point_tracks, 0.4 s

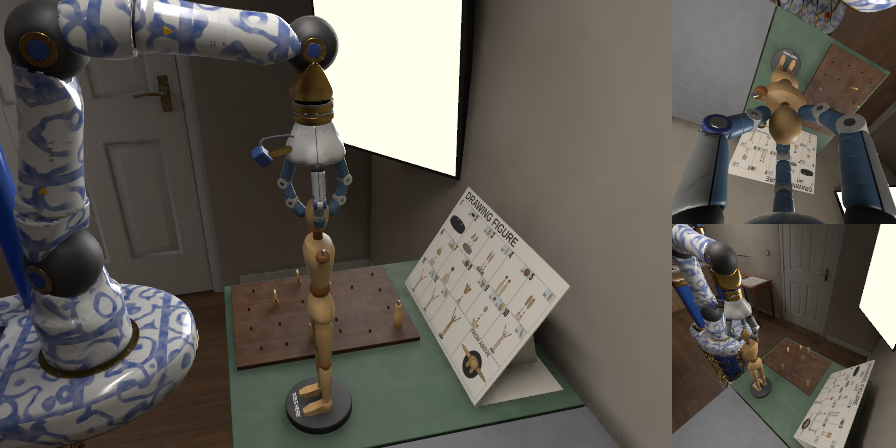R -29 -20 839, 2 87 49, -11 -48 87, 36, tips 0 -26 147, 24 13 146, -23 12 146. Base. Camera 828, -2 -87 -49
0: (313.6, 137.4, 0.780)
1: (318.3, 218.8, 0.814)
2: (315.3, 202.2, 0.863)
3: (0.000, -0.026, 0.147)
4: (0.024, 0.013, 0.146)
5: (-0.023, 0.012, 0.146)
base: (0.000, 0.000, 0.000)

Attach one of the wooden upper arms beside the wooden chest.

0: (313.6, 137.4, 0.780)
1: (318.8, 221.9, 0.806)
2: (314.8, 199.5, 0.872)
3: (0.000, -0.036, 0.147)
4: (0.032, 0.018, 0.146)
5: (-0.031, 0.017, 0.146)
